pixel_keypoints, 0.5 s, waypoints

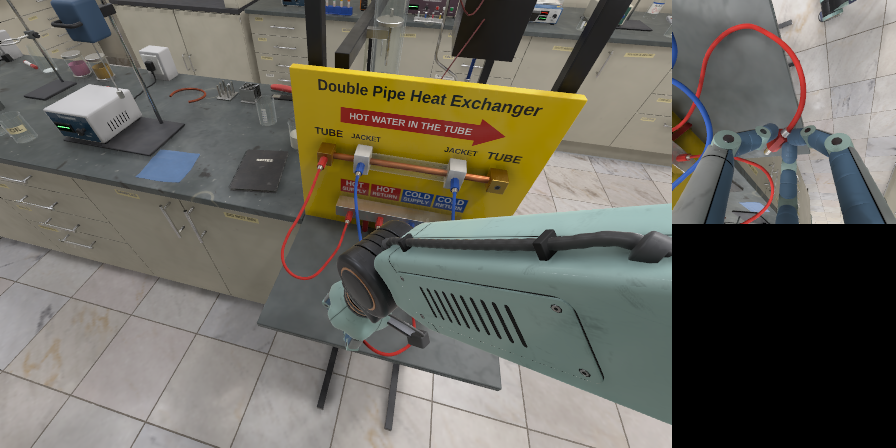R 24 165 517, -10 49 87, -87 37 -31, 9, tips 0 -15 146, 8 8 142, -4 10 142. Base. Head 14 49. Camera 1544, 0 -66 -75

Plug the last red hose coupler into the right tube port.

R597538304581582346560589353t500525485i480485483m518483483 B500500500
